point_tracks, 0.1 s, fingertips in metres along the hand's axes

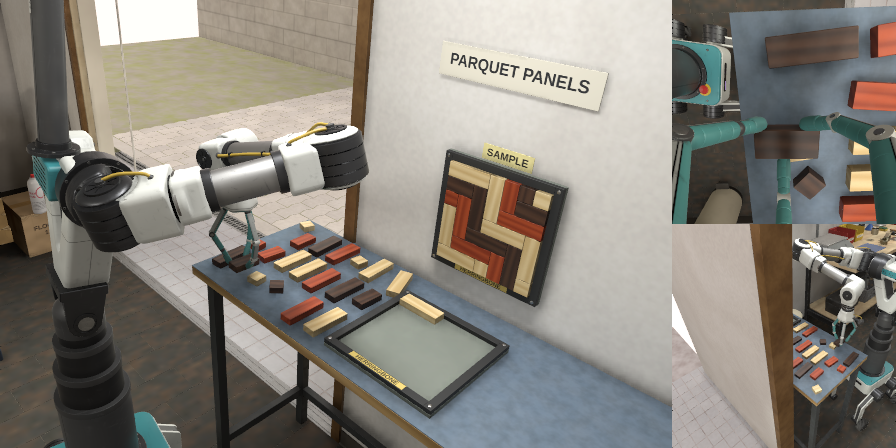R -234 87 1424, -5 89 46, 97 -6 22, 43, tips 0 -27 199, 23 12 199, -26 15 200. Base. Camera 797, 5 -89 -46
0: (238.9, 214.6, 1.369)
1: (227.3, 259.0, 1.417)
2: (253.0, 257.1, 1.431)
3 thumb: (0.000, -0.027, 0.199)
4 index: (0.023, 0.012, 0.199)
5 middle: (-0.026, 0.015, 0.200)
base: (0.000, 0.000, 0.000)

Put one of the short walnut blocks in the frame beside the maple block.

0: (265.8, 220.1, 1.345)
1: (256.7, 266.1, 1.389)
2: (275.3, 262.0, 1.410)
3 thumb: (0.000, -0.025, 0.198)
4 index: (0.018, 0.013, 0.198)
5 middle: (-0.019, 0.010, 0.198)
